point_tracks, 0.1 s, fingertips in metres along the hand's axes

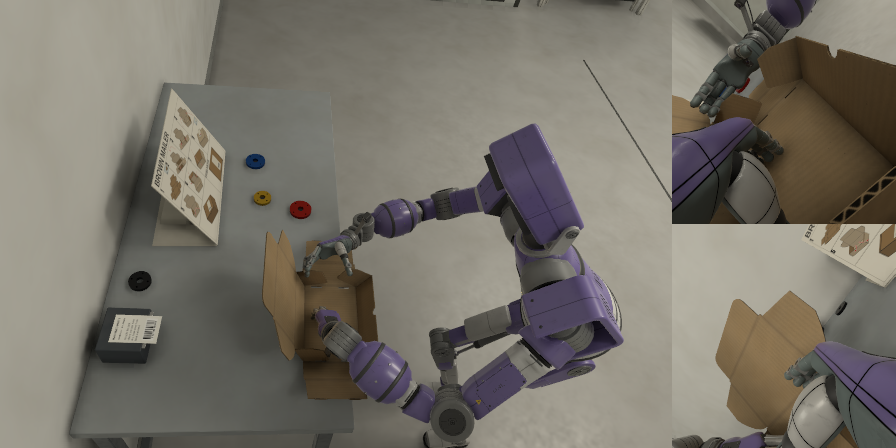R -21 128 1399, -1 70 -71, -99 -8 -7, 96, tips 15 -11 123, 21 105 124, 4 105 125, -9 106 121. L -33 309 1381, -29 61 74, 6 78 -62, 96, tips 15 12 123, 21 -106 124, 3 -107 125, -13 -107 122. Base. Camera 2054, 11 -63 -77
0: (328.4, 238.0, 1.484)
1: (348.4, 271.2, 1.403)
2: (306.6, 267.9, 1.395)
3 thumb: (0.015, -0.011, 0.123)
4 index: (0.021, 0.105, 0.124)
5 middle: (0.004, 0.105, 0.125)
6 ring: (-0.009, 0.106, 0.121)
10: (335.5, 315.1, 1.293)
11: (323.8, 356.3, 1.345)
12: (321.7, 317.2, 1.417)
13 thumb: (0.015, 0.012, 0.123)
14 index: (0.021, -0.106, 0.124)
15 middle: (0.003, -0.107, 0.125)
16 ring: (-0.013, -0.107, 0.122)
base: (0.000, 0.000, 0.000)

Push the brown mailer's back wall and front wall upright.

0: (331.5, 239.6, 1.488)
1: (351.3, 272.4, 1.406)
2: (310.5, 269.7, 1.399)
3 thumb: (0.015, -0.006, 0.125)
4 index: (0.021, 0.103, 0.125)
5 middle: (0.004, 0.104, 0.125)
6 ring: (-0.013, 0.102, 0.122)
10: (334.9, 315.1, 1.299)
11: (324.3, 357.4, 1.347)
12: (321.6, 319.1, 1.423)
14 index: (0.021, -0.105, 0.124)
15 middle: (0.001, -0.109, 0.126)
16 ring: (-0.013, -0.107, 0.121)
